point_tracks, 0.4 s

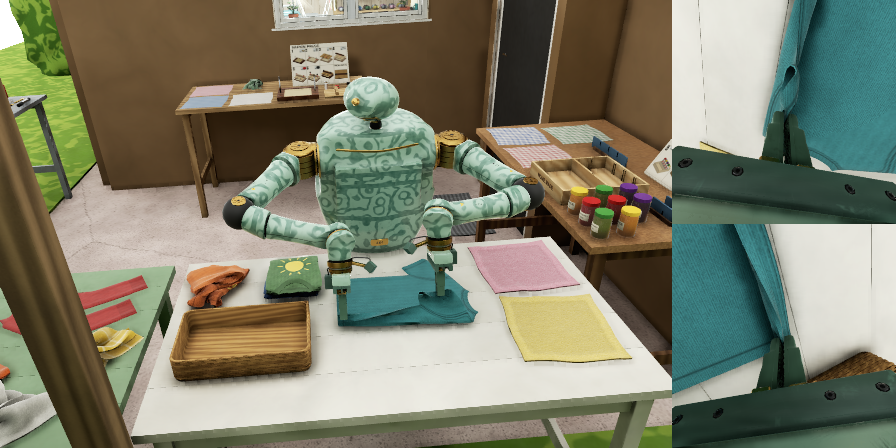R 21 248 1410, 7 99 13, 0 13 -99, 3. L 284 181 1404, 7 97 24, -2 -24 97, 4. Base. Camera 1736, -5 -88 -48
0: (339.7, 270.8, 1.395)
1: (342.6, 312.3, 1.422)
2: (342.7, 314.8, 1.399)
10: (438.2, 247.3, 1.375)
11: (438.2, 287.8, 1.415)
12: (440.1, 291.0, 1.392)
base: (0.000, 0.000, 0.000)

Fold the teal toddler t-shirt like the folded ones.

0: (339.4, 268.7, 1.424)
1: (342.6, 311.4, 1.432)
2: (342.6, 312.6, 1.412)
10: (433.6, 246.1, 1.436)
11: (435.1, 287.0, 1.462)
12: (436.5, 288.8, 1.442)
